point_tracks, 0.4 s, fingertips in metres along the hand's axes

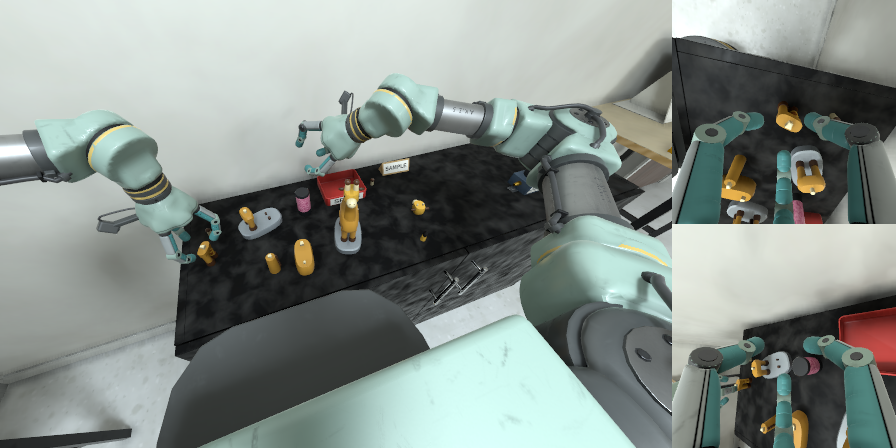R -62 -169 556, -67 11 74, 62 63 47, 51, tips 0 -34 146, 29 17 146, -29 17 147. L -310 41 506, 0 63 78, -88 -37 30, 54, tips 0 35 147, 30 -18 147, -30 -17 147. Base. Camera 505, 0 -63 -78
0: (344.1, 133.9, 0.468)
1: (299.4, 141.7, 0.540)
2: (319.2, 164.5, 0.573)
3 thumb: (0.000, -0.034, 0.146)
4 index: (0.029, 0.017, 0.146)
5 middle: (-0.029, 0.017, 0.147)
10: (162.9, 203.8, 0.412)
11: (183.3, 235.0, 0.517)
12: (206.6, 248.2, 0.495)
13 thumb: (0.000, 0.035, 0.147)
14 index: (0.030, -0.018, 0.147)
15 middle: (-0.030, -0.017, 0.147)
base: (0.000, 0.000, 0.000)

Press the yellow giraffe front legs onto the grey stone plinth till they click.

0: (344.0, 133.9, 0.468)
1: (299.3, 141.7, 0.540)
2: (319.2, 164.5, 0.573)
4 index: (0.029, 0.017, 0.147)
5 middle: (-0.029, 0.017, 0.146)
10: (172.9, 215.7, 0.440)
11: (193.1, 245.2, 0.541)
12: (209.3, 254.5, 0.525)
13 thumb: (0.000, 0.024, 0.145)
14 index: (0.019, -0.011, 0.145)
15 middle: (-0.019, -0.011, 0.145)
